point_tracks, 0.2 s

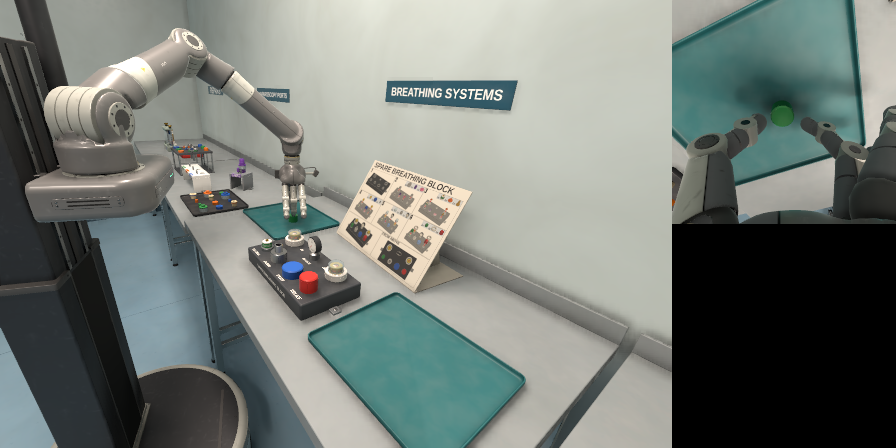R -169 -62 1227, -3 93 36, 19 36 -92, 46, tips 0 -36 176, 30 125 157, 0 33 178, -30 124 157. Base. Camera 487, 4 -92 -39
0: (291.4, 177.0, 1.184)
1: (291.5, 204.6, 1.257)
2: (292.6, 209.8, 1.197)
3: (0.000, -0.036, 0.176)
4: (0.030, 0.125, 0.157)
5: (0.000, 0.033, 0.178)
6: (-0.030, 0.124, 0.157)
base: (0.000, 0.000, 0.000)

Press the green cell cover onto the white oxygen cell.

0: (291.5, 180.2, 1.189)
1: (291.6, 207.4, 1.263)
2: (292.7, 212.8, 1.201)
3: (0.000, -0.037, 0.176)
5: (0.000, 0.034, 0.178)
6: (-0.030, 0.125, 0.157)
